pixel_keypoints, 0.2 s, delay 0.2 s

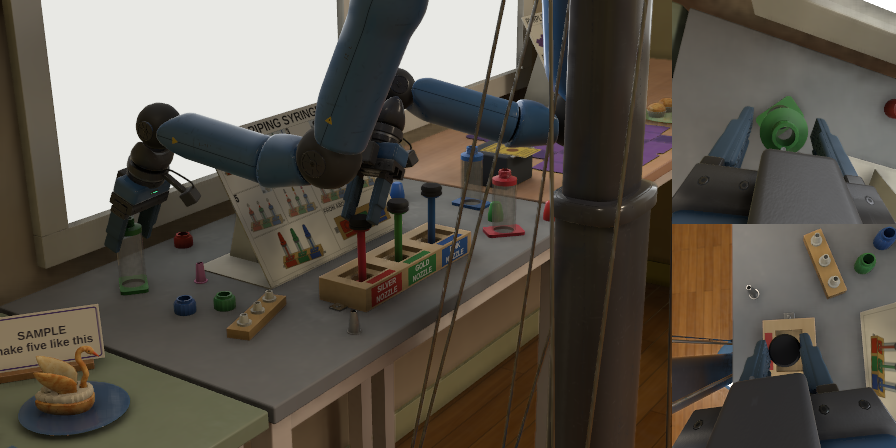R 41 -16 1734, -26 95 -19, -86 -13 49, 37. L -358 20 1816, -32 81 50, 51 -30 81, 69. Base. Camera 1554, -3 -94 -33

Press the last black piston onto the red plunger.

R542397503537502505512496502 L309431500 B500500500
